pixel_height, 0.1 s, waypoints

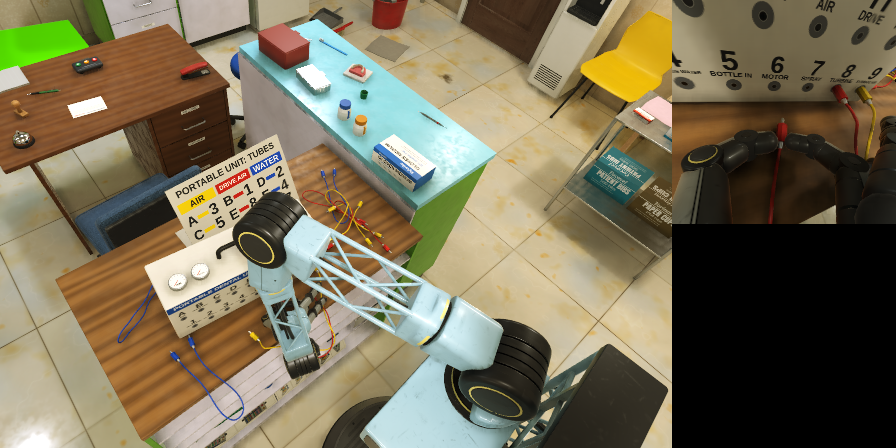R -44 1291 615, -22 54 81, 92 -17 35, 7, tips 0 -19 159, 30 122 159, 0 11 161, -30 122 159. Base. Camera 1303, 8 80 59, 100 -9 0

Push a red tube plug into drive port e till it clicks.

R284304008500501500493t500517490i500490507m500475482r500488509 B500500500
